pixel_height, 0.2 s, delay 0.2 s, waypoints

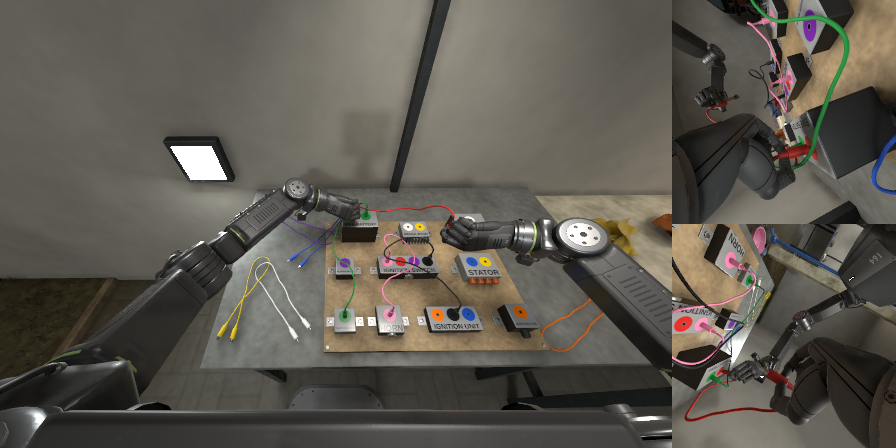R 245 386 319, -50 29 82, -85 0 -52, 0, tips 15 30 90, 16 48 91, 5 37 53, -9 36 47, -18 35 42. L 62 505 483, 62 48 62, -71 -1 71, 0, tips 14 -33 89, 16 -42 89, 6 -38 52, -8 -36 48, -18 -35 43. Base. Head 0 50. Camera 623, 0 77 64, 100 0 0

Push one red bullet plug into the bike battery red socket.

R445224237500499500499t502515492i502485490m500500500r500499501l501499501 L354211104500499499501t503487492i503513491m500500500r500500500l501501501 B500500501 E499500
